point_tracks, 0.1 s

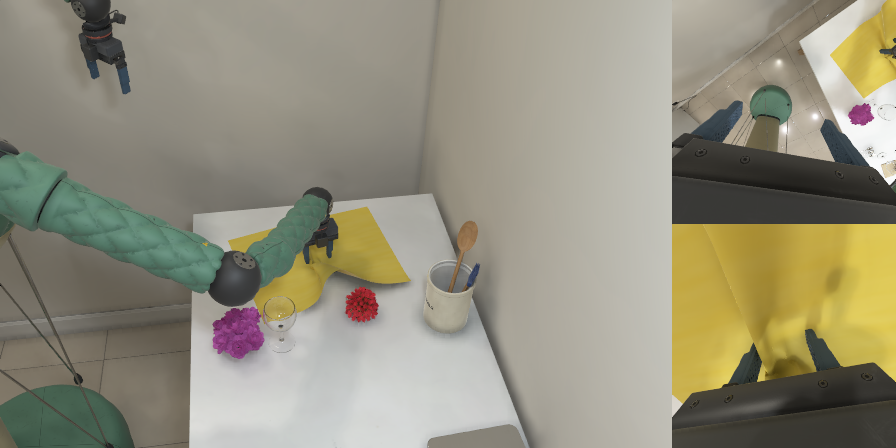R -53 95 2020, -1 74 68, 94 -23 26, 58. L -575 -364 1740, -1 74 67, 80 41 -44, 110. Camera 1446, 1 -74 -67
0: (316.5, 225.3, 1.939)
1: (304.4, 258.4, 2.010)
2: (329.4, 251.9, 2.030)
10: (98.5, 36.3, 1.660)
11: (126.1, 88.1, 1.712)
12: (92.6, 71.8, 1.769)

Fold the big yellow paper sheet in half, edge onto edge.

0: (316.5, 226.8, 1.942)
1: (305.9, 259.4, 2.014)
2: (327.6, 253.8, 2.032)
10: (98.5, 36.3, 1.659)
11: (126.0, 88.1, 1.712)
12: (92.6, 71.8, 1.769)
